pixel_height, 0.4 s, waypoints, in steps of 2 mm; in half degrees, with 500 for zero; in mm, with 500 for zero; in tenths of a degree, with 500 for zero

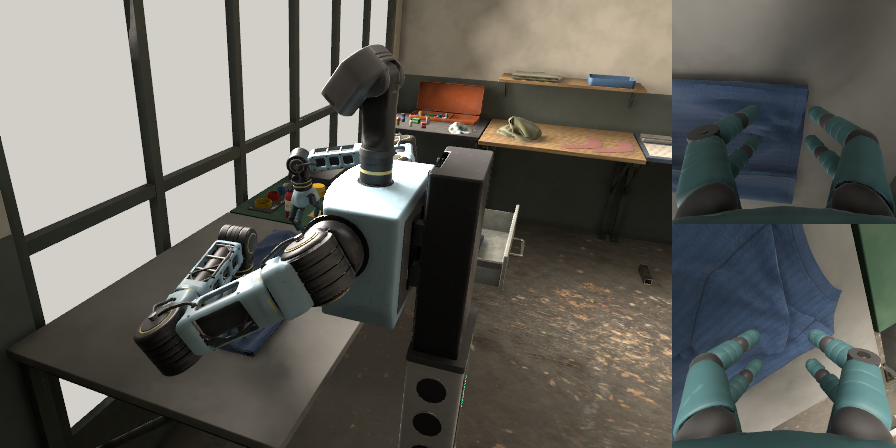R -67 670 1507, 15 98 11, 79 -18 58, 49, tips 19 -33 131, 19 33 131, -19 33 131, -19 -33 131. L -195 706 1009, 2 100 5, -33 5 -94, 49, tips 19 33 131, 19 -33 131, -19 -33 131, -19 33 131. Base. Camera 1512, 1 40 91, 100 -3 0

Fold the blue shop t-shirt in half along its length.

R272238423493478507501t500500500i500500500m500500500r500500500 L244323403500500500501t500500501i500500500m500500500r500501500 B500500500
